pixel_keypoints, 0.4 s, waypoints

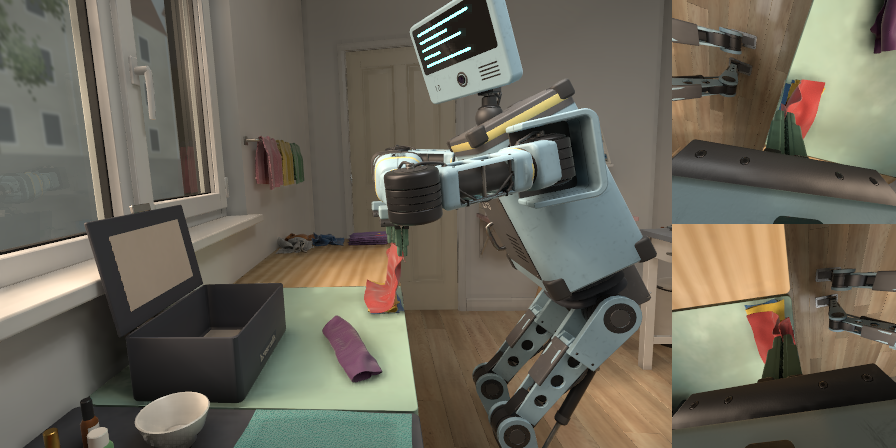R 175 48 1263, 6 100 5, 100 -5 -3, 2. L 174 71 1056, 6 97 22, -100 6 4, 2. Base. Camera 389, -5 -99 -14

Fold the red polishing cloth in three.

R549466500550523501554524501 L559475501558541500564541501 B500500500
